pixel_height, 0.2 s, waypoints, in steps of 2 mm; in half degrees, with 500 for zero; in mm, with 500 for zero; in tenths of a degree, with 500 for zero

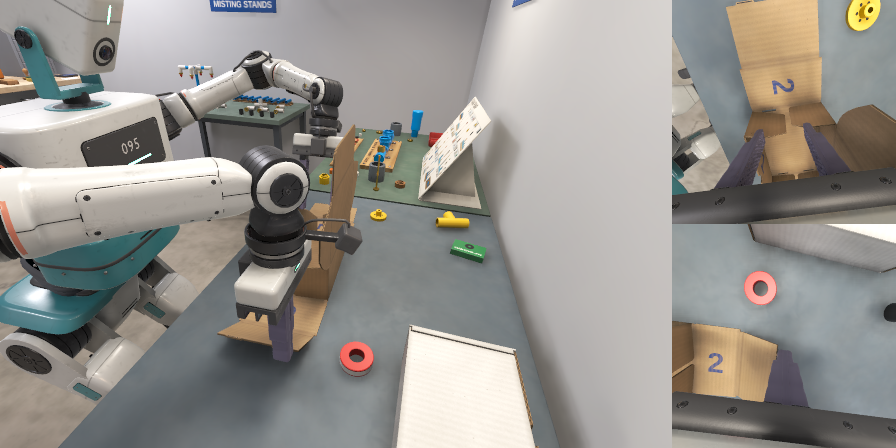R -64 392 295, -1 100 -5, -23 -5 -97, 0. L -35 363 687, -6 95 -30, 98 0 -21, 63. Base. Camera 1255, 2 52 86, 100 -3 0

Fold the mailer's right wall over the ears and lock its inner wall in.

R286332438503499499501 L316208440501500500501 B500500500
